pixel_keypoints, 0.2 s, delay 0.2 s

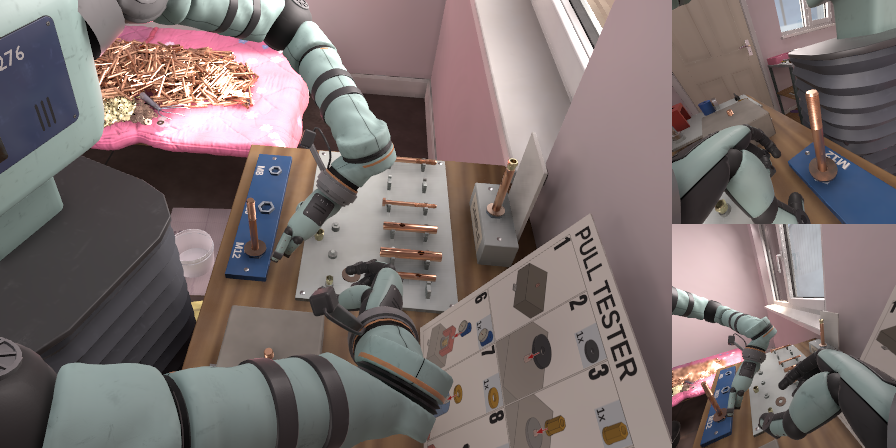R 5 67 617, -61 -4 79, 70 -50 52, 21, tips 13 16 104, 13 62 106, 5 37 62. L -86 31 836, -51 48 71, 31 -66 68, 30, tips 12 -10 91, 13 -69 92, 5 -36 62. Base. Camera 668, 4 -69 -72

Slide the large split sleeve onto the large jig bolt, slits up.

R578607500492597502514572498t500501500i500500500m500500500 L553459496517508497511546493t500500500i500500500m500500500 B500500500
